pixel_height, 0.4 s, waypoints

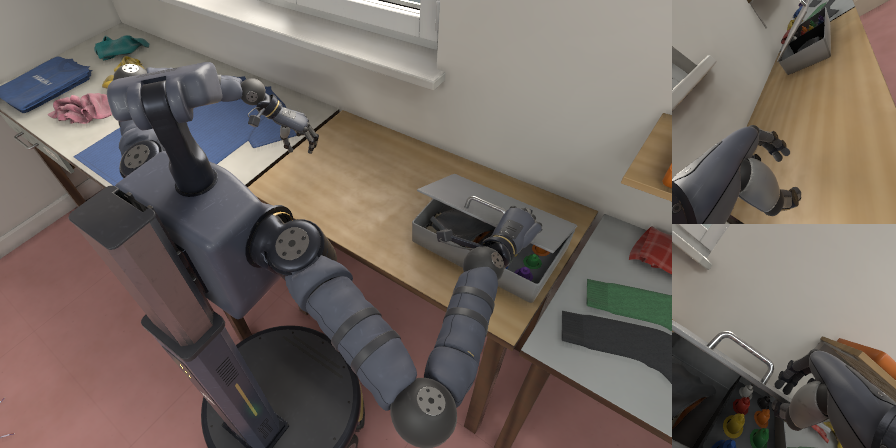R 309 833 682, 37 81 44, 53 -58 62, 14, tips 15 33 124, 24 61 125, 6 61 125, -10 40 66, -22 39 60. L -211 904 1120, 0 100 -1, -100 0 8, 46, tips 15 -16 124, 24 -77 125, 6 -77 125, -10 -41 65, -21 -39 59. Base. Camera 1006, -8 75 66, 99 11 0

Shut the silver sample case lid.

R510242142510500491499t500501500i501500500m500500500r500500500l500500500 L299147102500500500501t500500500i500500500m500500500r500500500l500500499 B500500500
